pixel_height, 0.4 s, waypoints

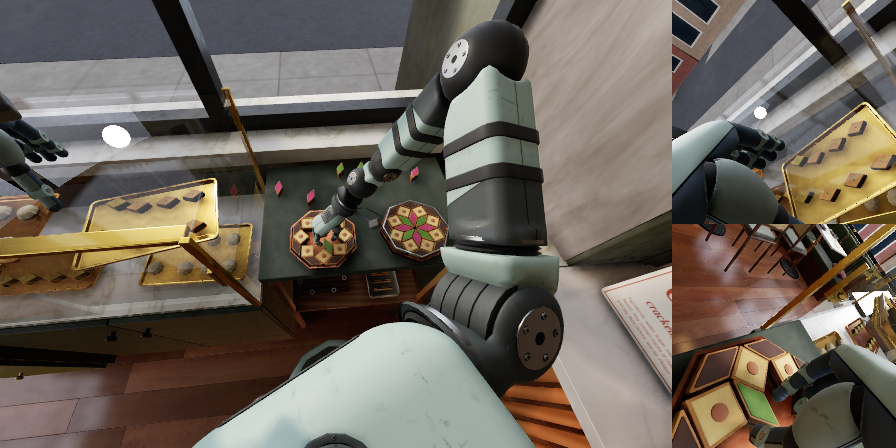R -24 587 309, 0 100 -4, -92 -2 -40, 14, tips 12 20 105, 13 58 106, 6 36 62, -8 34 55. L -352 224 209, 0 100 0, 50 0 -87, 81, tips 13 10 103, 18 -89 104, 3 -89 105, -11 -90 102. Base. Head -30 58. Camera 616, 0 85 53, 100 0 0

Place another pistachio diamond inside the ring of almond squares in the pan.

R333221052501509500506t500496500i499504500m500500500r500500499 L052175393 B500500500
